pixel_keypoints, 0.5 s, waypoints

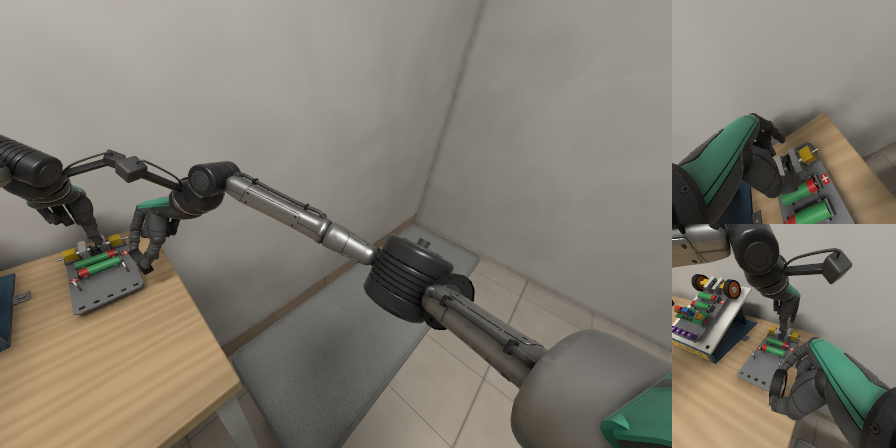R -364 53 444, -43 90 11, -77 -43 48, 27, tips 14 17 124, 15 74 125, 6 46 62, -10 43 56, -22 41 51. L -526 15 520, -6 81 59, 71 45 -54, 36, tips 15 -12 124, 15 -82 125, 6 -44 74, -10 -40 66, -21 -39 59. Base. Head -20 26. Camera 1264, 6 -81 -58

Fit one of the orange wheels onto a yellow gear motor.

R343460554311545526306532515t501512498i502488498m500500500r500500500l500500500 L226434500261517503257501497t500500500i500500500m500500500r500500500l501500500 B500500500
